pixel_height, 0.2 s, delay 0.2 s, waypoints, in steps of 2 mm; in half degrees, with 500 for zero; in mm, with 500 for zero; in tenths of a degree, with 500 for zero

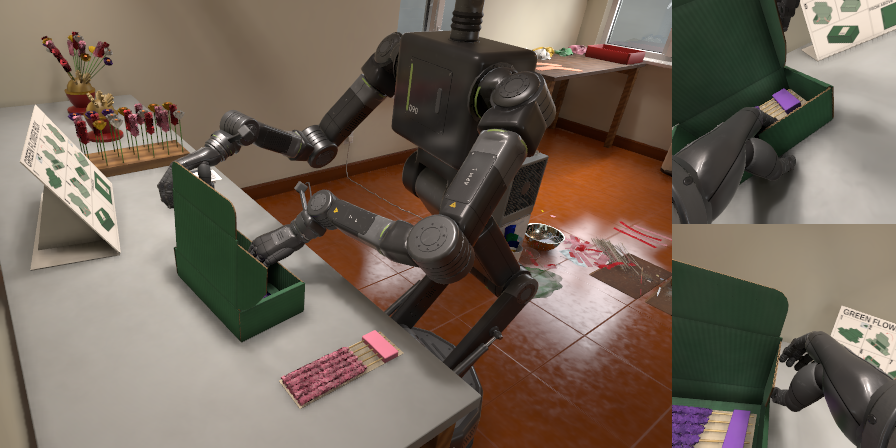R -305 503 931, -9 86 -50, -86 -32 -40, 42, tips 14 18 124, 21 75 125, 4 75 125, -13 75 122, -27 78 110. L -138 659 930, -26 94 24, 87 12 47, 18, tips 15 -30 124, 22 -64 125, 4 -63 125, -12 -63 121, -28 -66 109. Base. Camera 1439, 3 50 87, 100 -6 0

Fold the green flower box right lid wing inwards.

R182203469493486487512t502491500i500502500m500502500r500502500l500502500 L262269384502500498498t500500500i500505498m500500500r498482505l500500500 B500500500
